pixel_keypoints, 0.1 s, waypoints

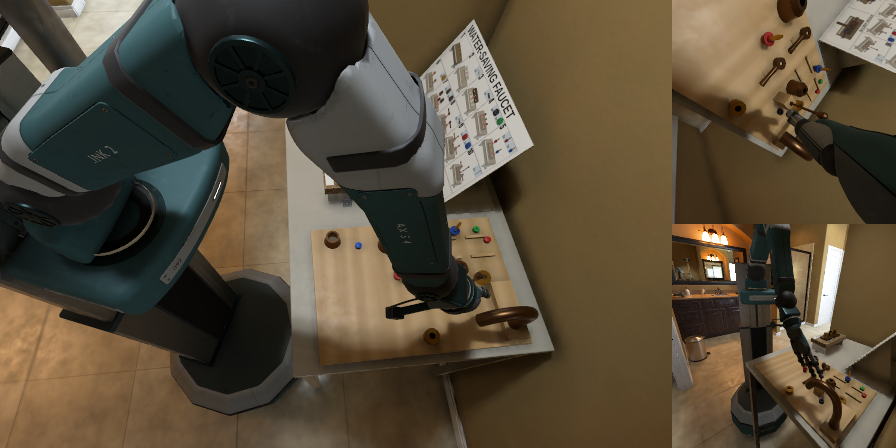R 253 203 592, 44 88 20, 44 -40 80, 28, tips 55 104 74, 26 139 102, 4 154 102. Base. Camera 772, 2 -47 -88

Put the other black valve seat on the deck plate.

R609597563631691559634662562t500500501i500505494m500500500 B500500500
